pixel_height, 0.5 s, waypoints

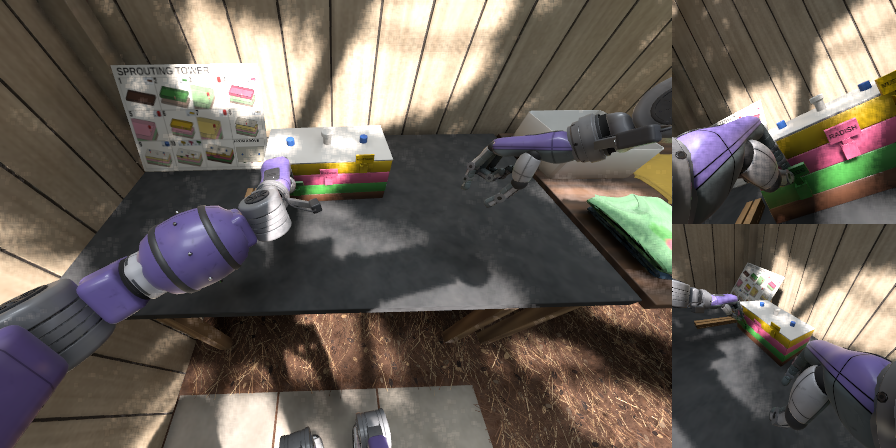R 272 293 315, -28 95 -13, -50 -3 86, 22, tips 15 21 124, 15 73 126, 6 44 74, -10 40 66. L -115 383 447, 5 82 57, 22 55 -80, 0, tips 15 -38 125, 16 -53 126, 7 -44 64, -10 -42 57. Base. Camera 480, 0 78 63, 100 0 0

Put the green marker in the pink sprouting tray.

R478191187500500500499t500500500i500500500m500500500r500500500 L290181097506500501501t501492498i502508498m500500500r500500500 B500500500
